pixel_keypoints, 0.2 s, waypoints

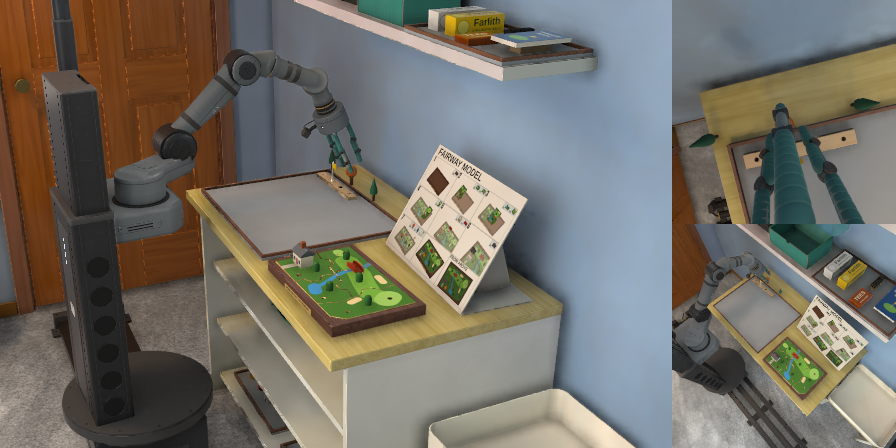R 45 -191 2735, 36 78 52, 77 6 -63, 48. Base. Camera 975, 0 -92 -39

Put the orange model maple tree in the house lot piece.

R500367503505414502522415502
